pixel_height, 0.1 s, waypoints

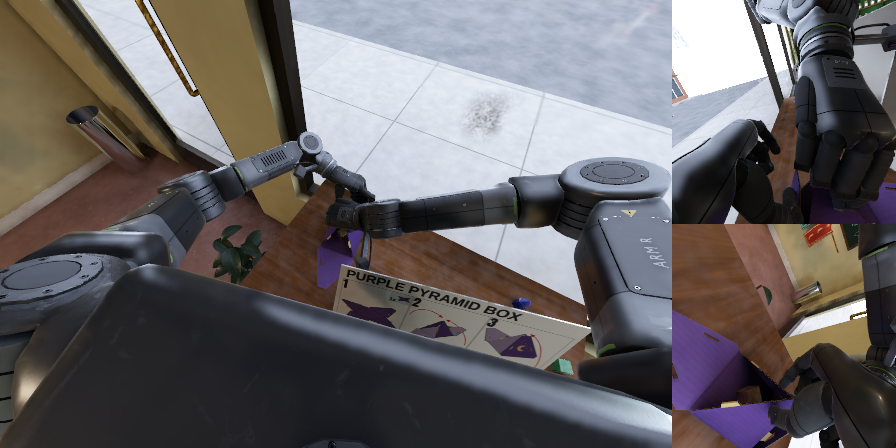R 21 570 307, 14 93 35, -95 2 32, 13, tips 15 27 125, 15 67 125, 7 44 73, -10 41 65, -22 39 59. L 60 560 348, 25 84 -48, -91 37 18, 29, tips 17 -17 107, 16 -77 108, 6 -44 74, -10 -40 66, -21 -39 60. Base. Head 15 61. Camera 664, 0 88 48, 100 0 0

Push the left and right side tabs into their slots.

R342224094499500501499t500501500i500499500m500500499r500500499l500500500 L354214100497500500499t500500500i501500500m500501500r500501500l500500499 B500500500 E498499
